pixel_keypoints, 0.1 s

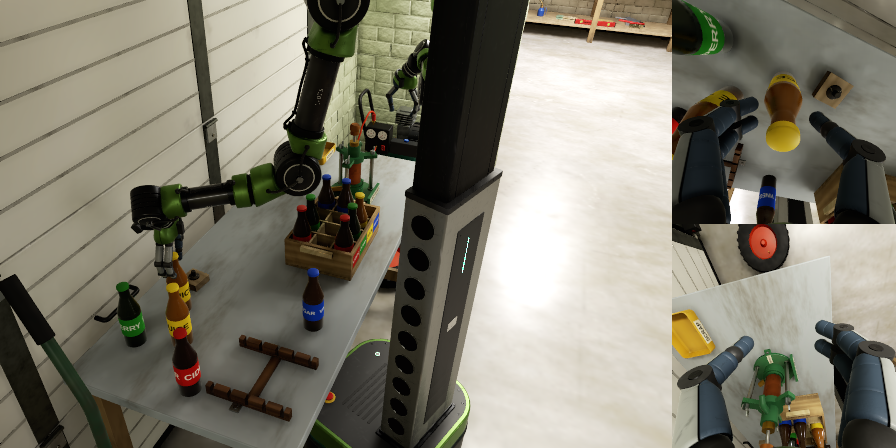R 250 -428 2054, -2 83 56, 88 28 -38, 68, tips 0 -43 145, 12 42 147, -12 42 147. L -418 103 1409, -2 83 56, 10 -56 82, 56, tips 0 37 146, 12 -36 146, -12 -36 146. Base. Camera 1040, 2 -83 -56

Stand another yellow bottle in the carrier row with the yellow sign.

R568283500553326501577333499t500500500i500500500m500500500 L334523518346564519335594515t500500500i500500500m500500500 B500500500
